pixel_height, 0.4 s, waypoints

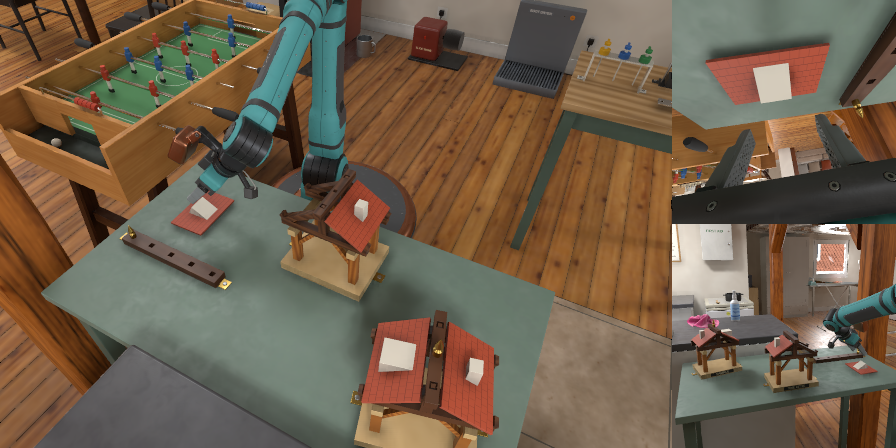R -325 727 833, -63 74 22, -33 0 -94, 68. Camera 825, 0 71 70, 100 0 0

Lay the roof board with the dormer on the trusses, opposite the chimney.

R199204029502515502500
